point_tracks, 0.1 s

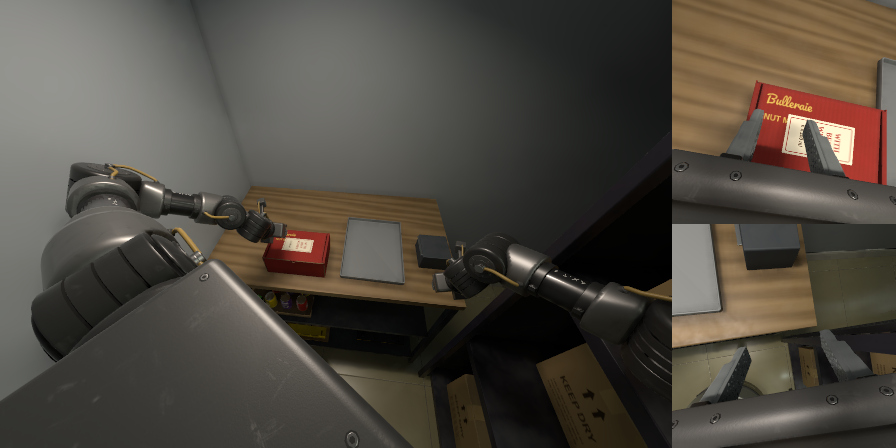R 342 182 698, 27 33 90, 96 -14 -23, 80. L -217 28 871, 7 11 99, 99 9 -8, 46. Base. Head 40 46. Camera 814, 0 -69 -72
0: (458.1, 279.3, 0.590)
1: (432.1, 285.4, 0.710)
2: (468.3, 282.6, 0.687)
10: (264.6, 227.9, 0.752)
11: (285.3, 231.4, 0.868)
12: (267.9, 229.8, 0.874)
base: (0.000, 0.000, 0.000)
head: (0.699, 0.804)

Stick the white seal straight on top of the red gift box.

0: (458.0, 279.3, 0.590)
1: (432.1, 285.4, 0.710)
2: (468.2, 282.6, 0.687)
10: (250.0, 223.9, 0.748)
11: (277.3, 228.4, 0.863)
12: (251.0, 226.1, 0.871)
base: (0.000, 0.000, -0.001)
head: (0.698, 0.804)
